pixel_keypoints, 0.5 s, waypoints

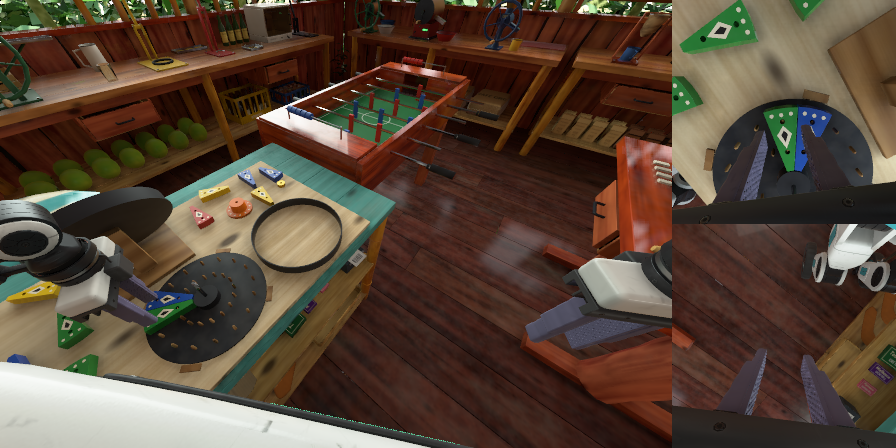R 334 168 339, 0 66 75, -99 -12 11, 46. L -397 178 474, 0 66 75, -47 -66 58, 45. Base. Head 9 49. Camera 556, 0 -66 -75

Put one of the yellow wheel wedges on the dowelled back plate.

R797617499 L126657340204661379188714364 B500500500
